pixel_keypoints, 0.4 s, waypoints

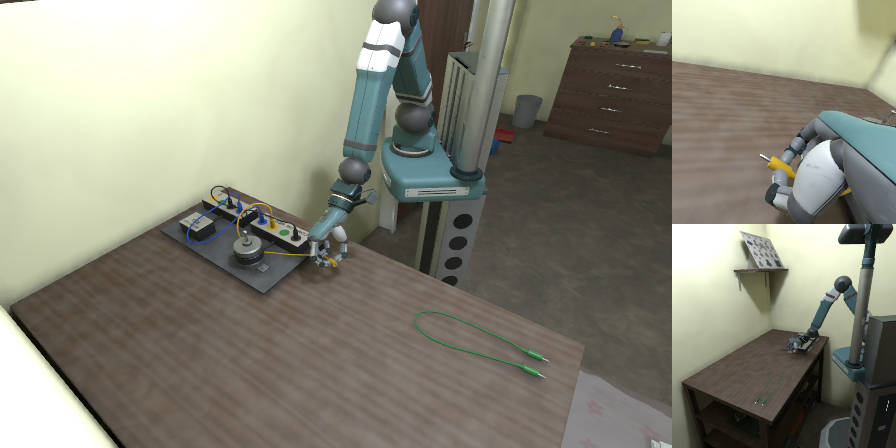R -11 101 888, 20 97 16, -91 24 -34, 2, tips 18 33 107, 19 55 108, 6 45 63. Base. Camera 667, -2 -80 -60

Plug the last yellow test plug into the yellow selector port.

R460431429471502468465505468t500507496i503488493m500500500 B501500500
